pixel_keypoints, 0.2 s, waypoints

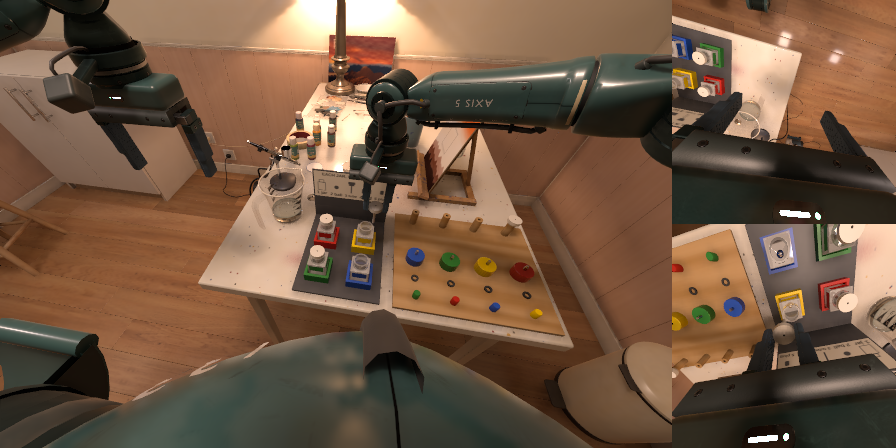R 82 -40 510, 0 68 74, -98 -13 12, 28. L -252 -93 384, 0 67 74, -99 -12 11, 110. Base. Camera 492, 0 -67 -74

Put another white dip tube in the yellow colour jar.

R539395500542473501521469499 L288280499 B500500500
